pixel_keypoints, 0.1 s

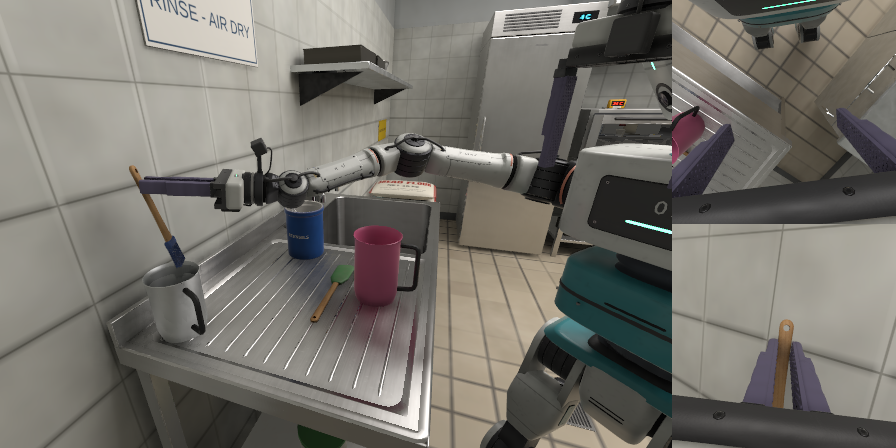R -341 -71 550, -97 -1 -23, -22 -36 91, 16. L 341 -73 380, 1 93 37, 45 33 -83, 128. Camera 459, -1 -93 -37

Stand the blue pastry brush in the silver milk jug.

R384454506313454520317450494 L800254500
